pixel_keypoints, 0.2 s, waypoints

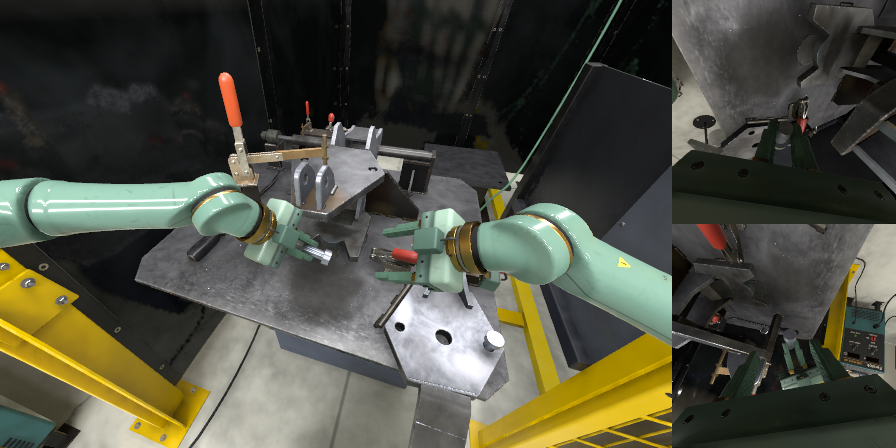R 89 52 442, -66 15 74, -23 90 -38, 69. L -56 52 519, 55 38 74, 37 -91 20, 19. Base. Head 17 41. Camera 563, 0 -75 -66

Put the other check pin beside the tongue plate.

R619536501554510500546582500 L451507473500531457497545462 E499500
